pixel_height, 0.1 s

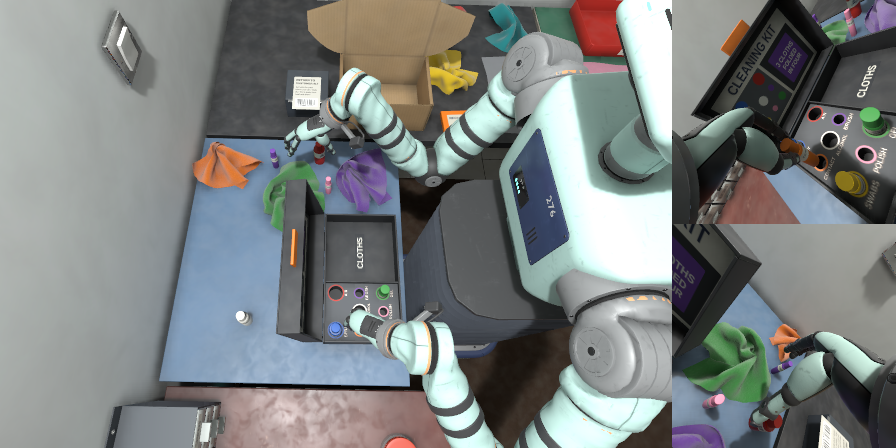R -44 718 484, 0 100 0, -100 0 -1, 81, tips 13 -10 103, 18 89 104, 3 90 105. L 66 753 92, 0 100 0, 91 0 -42, 5, tips 13 -29 104, 17 -52 106, 3 -41 103. Base. Camera 870, 2 92 39, 100 -2 0

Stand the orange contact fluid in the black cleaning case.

R310151152500500500500 L361325106500499500495t503488496i500513495 B500500500
